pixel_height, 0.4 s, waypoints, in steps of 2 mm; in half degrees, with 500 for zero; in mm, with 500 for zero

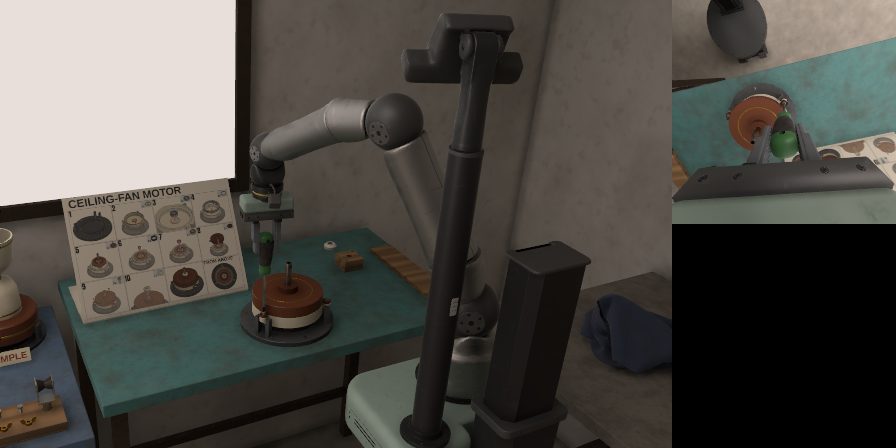R -112 705 1423, 0 100 0, -94 0 -35, 32. Camera 1748, 3 41 91, 100 -6 0

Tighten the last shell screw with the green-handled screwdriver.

R264247519500587500468
